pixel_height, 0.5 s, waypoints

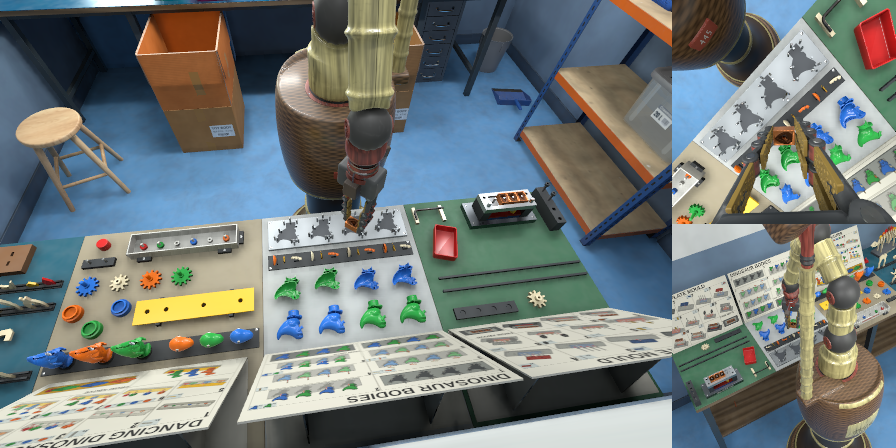R 60 661 471, -2 100 0, 82 1 -57, 33. Base. Camera 800, 2 83 56, 100 -2 0

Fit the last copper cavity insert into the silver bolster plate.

R405204148501415499489 B500500500
